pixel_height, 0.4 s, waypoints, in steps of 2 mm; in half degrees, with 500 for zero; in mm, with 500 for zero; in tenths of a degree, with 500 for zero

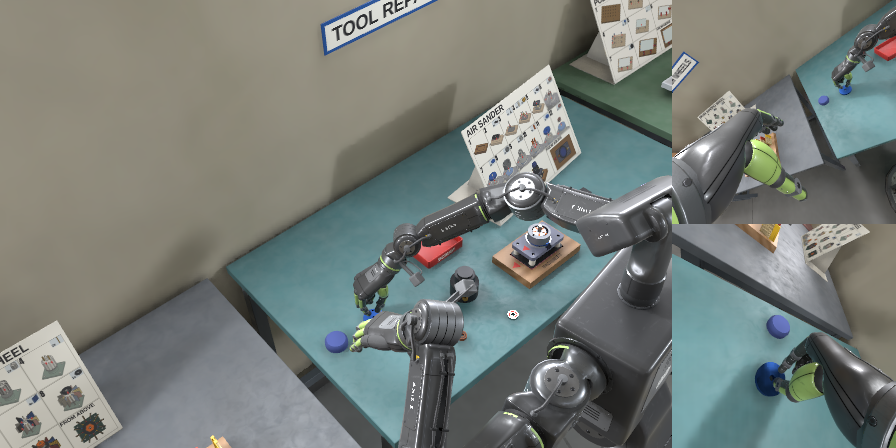R -38 1371 1103, 0 100 0, -94 0 -33, 1, tips 15 35 124, 16 59 126, 6 43 74, -10 40 66, -21 39 59. L 5 1019 715, 0 100 0, 72 0 -69, 96, tips 15 12 123, 21 -106 124, 4 -106 125, -13 -107 122, -28 -104 102. Base. Camera 2266, -7 69 72, 100 10 0

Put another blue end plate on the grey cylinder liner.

R372308448500500500499t500499500i500500500m500500500r500500500l500500500 L393355624500500500500t500500500 B500500500
